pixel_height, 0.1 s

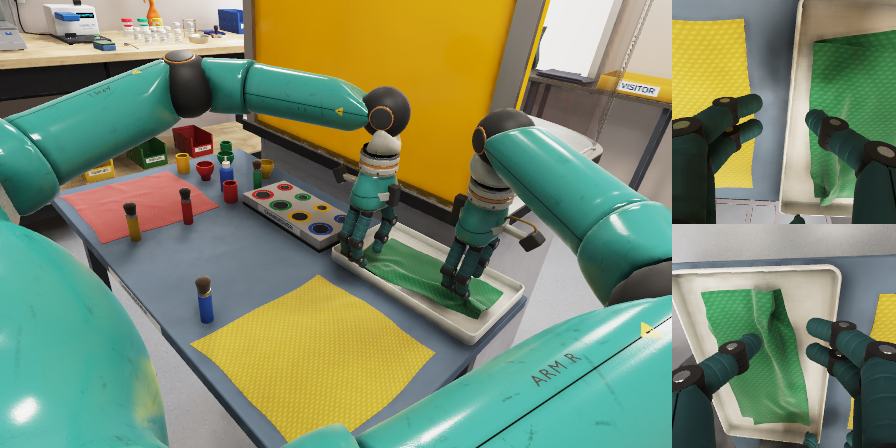R 232 390 528, 7 99 11, -69 13 -71, 36, tips 0 -27 146, 12 26 147, -12 26 147. L 81 398 601, 0 100 -1, 69 0 72, 35, tips 0 26 146, 12 -25 147, -12 -25 147. Base. Camera 470, 3 50 86, 100 -7 0

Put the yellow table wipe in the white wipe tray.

R454283084494500500507t500497500i500503500m500503500 L354250076500500500507t500503500i500497500m500497500 B500500500
